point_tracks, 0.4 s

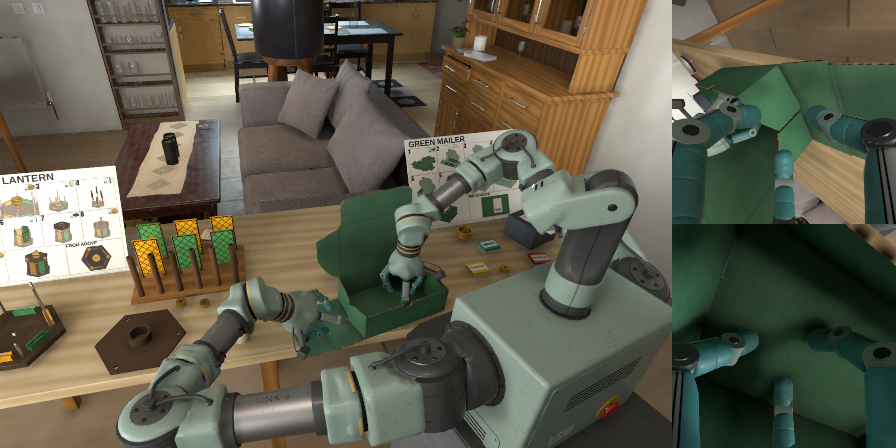R 177 190 1134, -2 83 56, -90 23 -37, 48, tips 0 -32 145, 27 15 145, -29 16 145. L -11 219 970, 63 31 72, -55 83 12, 44, tips 0 30 147, 26 -15 147, -26 -15 147. Base. Camera 1605, 1 -83 -56
0: (406.1, 259.0, 1.067)
1: (411.7, 290.2, 1.147)
2: (390.2, 297.5, 1.122)
3: (0.000, -0.032, 0.145)
4: (0.027, 0.015, 0.145)
5: (-0.029, 0.016, 0.145)
10: (293.7, 309.8, 0.884)
11: (322.5, 329.6, 0.974)
12: (337.8, 307.1, 0.966)
13: (0.000, 0.030, 0.147)
14: (0.026, -0.015, 0.147)
15: (-0.026, -0.015, 0.147)
base: (0.000, 0.000, 0.000)

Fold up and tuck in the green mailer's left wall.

0: (407.0, 261.8, 1.073)
1: (413.4, 292.5, 1.154)
2: (389.5, 300.6, 1.126)
3: (0.000, -0.037, 0.147)
4: (0.031, 0.018, 0.146)
5: (-0.032, 0.018, 0.146)
10: (282.7, 350.7, 0.847)
11: (305.2, 365.1, 0.948)
12: (318.2, 338.7, 0.952)
14: (0.027, -0.015, 0.147)
